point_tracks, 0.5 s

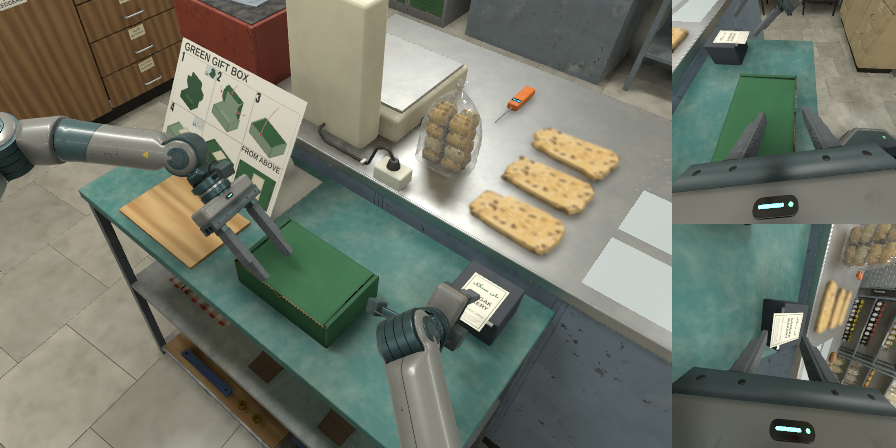R 226 158 956, 50 0 87, 42 -87 -24, 61. L -119 73 1023, 60 77 21, -51 57 -65, 67. Base. Camera 933, 0 -67 -74
0: (439.5, 321.9, 0.851)
1: (450.6, 329.8, 0.965)
2: (472.1, 292.1, 0.946)
10: (233.0, 212.3, 0.998)
11: (259.4, 275.1, 0.996)
12: (285.7, 247.3, 1.051)
base: (0.000, 0.000, 0.000)

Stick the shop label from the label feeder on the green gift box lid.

0: (438.9, 321.5, 0.851)
1: (450.1, 329.4, 0.965)
2: (471.7, 291.7, 0.946)
10: (187.0, 171.5, 1.013)
11: (224.8, 227.0, 1.022)
12: (244.5, 198.8, 1.076)
